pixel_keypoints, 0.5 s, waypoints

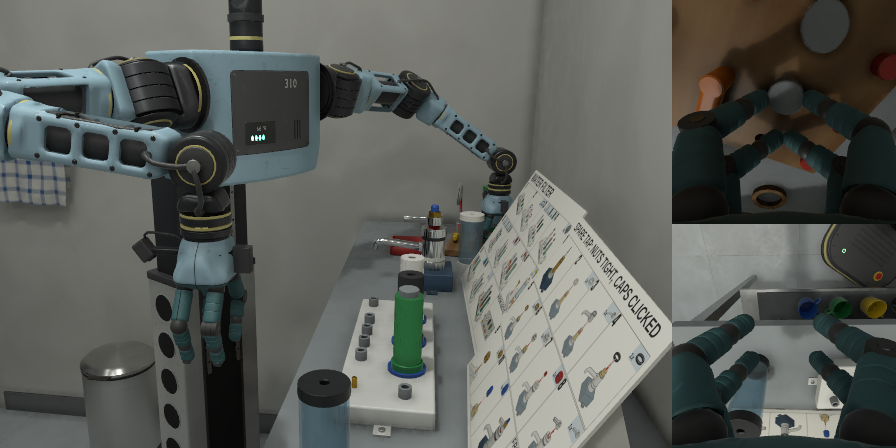R -151 143 717, -1 97 25, 15 -24 96, 46, tips 19 -31 131, 19 31 131, -19 31 131, -19 -31 131. L 429 50 1581, 0 97 24, 99 -3 14, 24, tips 19 22 130, 19 -19 130, -19 -7 126, -19 7 126. Base. Camera 464, 0 -97 -24

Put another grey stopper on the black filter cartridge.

R372532500366692497386655503t500500500i500500500m500501500r500500500 L661426484663493483652493485t500490497i500515495m500501499r500498500
